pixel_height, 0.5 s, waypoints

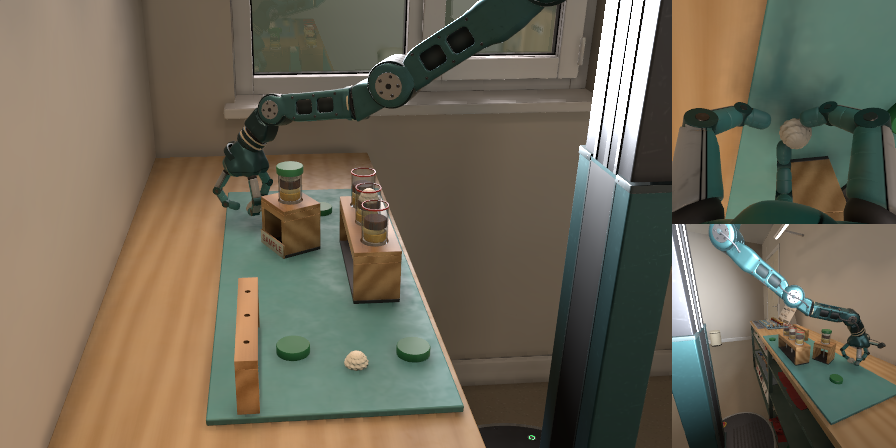R -191 662 1574, 0 100 0, 99 0 -11, 38, tips 0 -25 134, 25 14 136, -25 14 136. Base. Camera 703, 0 40 92, 100 0 0

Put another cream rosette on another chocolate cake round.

R243169141498495500485i495497498m505497498 B500500500
